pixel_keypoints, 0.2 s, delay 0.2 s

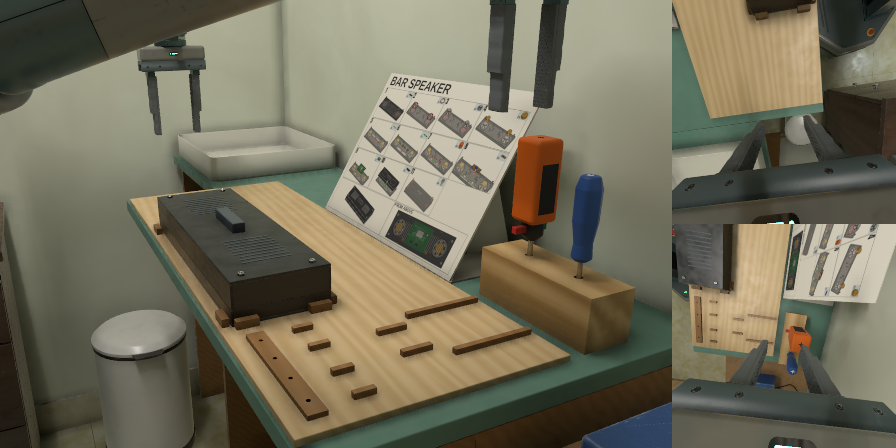R 221 -149 753, 1 95 32, 90 -15 42, 58. L -336 -205 1335, 1 95 30, -90 14 -42, 70. Base. Camera 1167, -1 -95 -31

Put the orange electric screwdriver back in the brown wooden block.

R671146477635309477687304478 L337268499320357500363352500
